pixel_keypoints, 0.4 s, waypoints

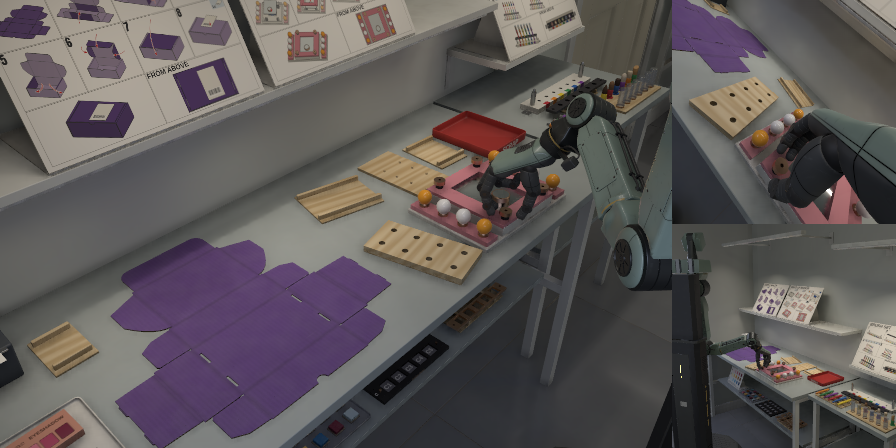R 361 -32 1372, 2 83 56, -90 -23 37, 41, tips 19 26 148, 31 86 150, 8 86 150, -13 48 80. Base. Camera 1623, -2 -82 -57

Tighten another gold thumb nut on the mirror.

R676401500681480501656472498t500504500i500496500m500496500r500500500 B500500500
